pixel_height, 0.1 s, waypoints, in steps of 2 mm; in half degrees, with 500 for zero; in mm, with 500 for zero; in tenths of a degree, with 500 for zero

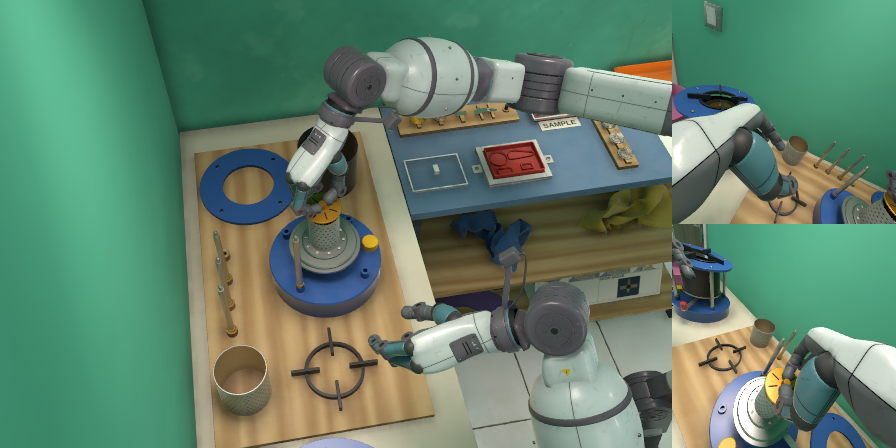R -36 1019 783, 8 99 -11, -79 0 -61, 1, tips 24 41 133, 27 70 135, 9 55 79. L 83 970 511, -53 64 55, 73 0 69, 31, tips 21 -23 153, 22 -94 155, 9 -55 93. Base. Camera 2049, -1 81 59, 100 1 0

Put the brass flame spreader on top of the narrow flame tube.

R319206515500500500499t501509497i502491496m500500500 L393327539500501501499t500500500i500500500m500500500 B500500500
